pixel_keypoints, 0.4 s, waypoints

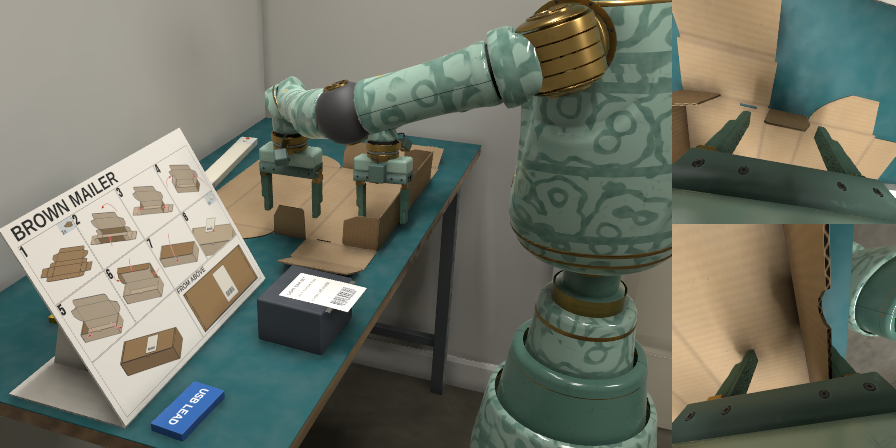R 95 -18 1584, 1 96 29, 93 10 -36, 77. L -84 -33 1504, 0 91 43, -93 -15 33, 90. Base. Camera 688, 1 -90 -43

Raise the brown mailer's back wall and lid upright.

R545405504522488503569495501 L454401506433484505485492504 B500500500
